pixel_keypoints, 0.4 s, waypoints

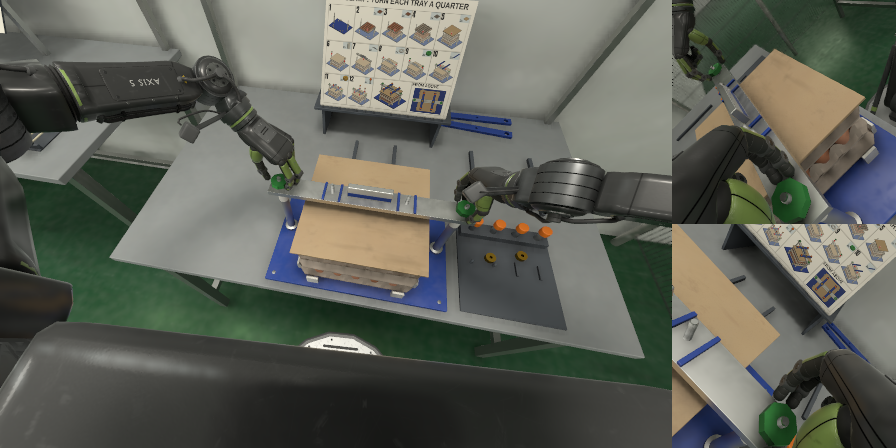R 280 -36 564, 1 51 86, -4 -86 51, 43, tips 15 18 124, 24 76 125, 6 76 125, -10 40 66, -21 39 60. L -133 -103 603, -1 51 86, -92 -34 19, 43, tips 15 -18 125, 23 -76 126, 7 -76 125, -10 -40 66, -21 -39 60. Base. Camera 1413, 0 -51 -86

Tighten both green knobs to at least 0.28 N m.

R659415500639489504620456498t500500500i500500500m500499500r500500500l500500500 L429371500427433491457433510t500500500i500500500m500500500r500500500l500500499 B500500500
